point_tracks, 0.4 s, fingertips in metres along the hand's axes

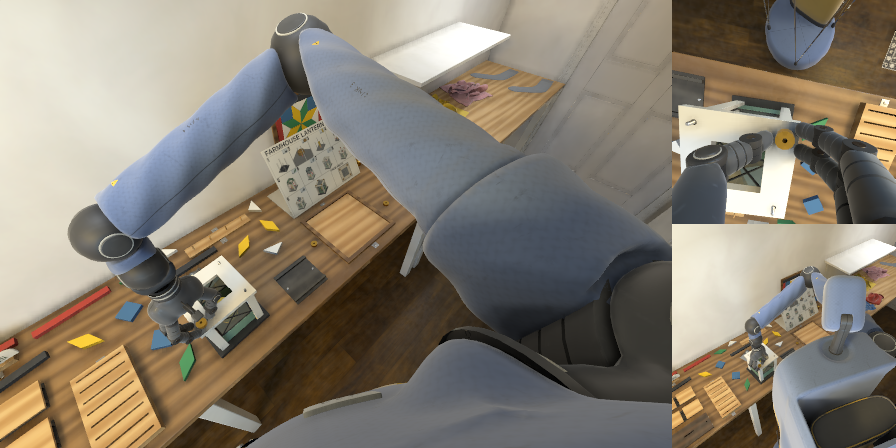R -340 243 700, 0 63 78, -61 61 -50, 27, tips 0 -26 177, 15 24 178, -15 24 178. Base. Camera 903, 0 -64 -77
0: (178.2, 300.1, 0.607)
1: (207.1, 312.9, 0.712)
2: (191.0, 327.7, 0.688)
3 thumb: (0.000, -0.026, 0.177)
4 index: (0.015, 0.024, 0.178)
5 middle: (-0.015, 0.024, 0.178)
base: (0.000, 0.000, 0.000)

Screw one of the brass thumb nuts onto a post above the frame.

0: (177.8, 299.6, 0.607)
1: (200.4, 310.7, 0.715)
2: (196.8, 329.3, 0.685)
4 index: (0.015, 0.025, 0.178)
base: (0.000, 0.000, -0.001)
